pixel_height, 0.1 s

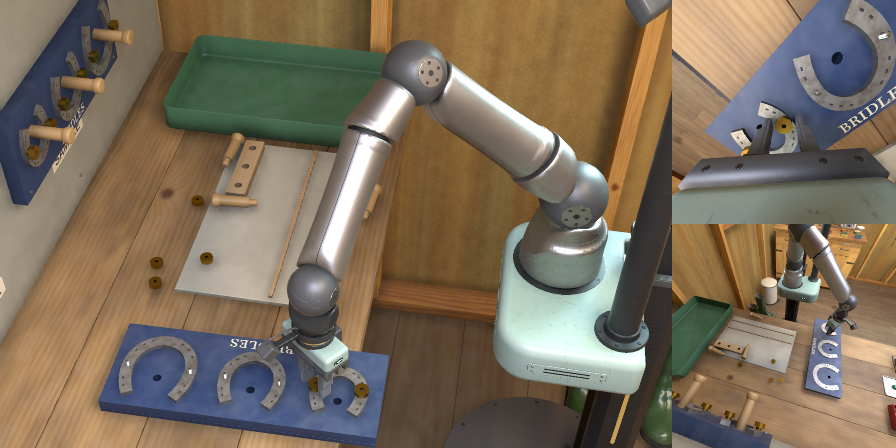R -38 1321 1013, 0 100 0, -66 0 75, 33. Base. Camera 1373, 0 69 72, 100 0 0

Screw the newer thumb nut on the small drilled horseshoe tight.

R315381053500500500471 B500500500
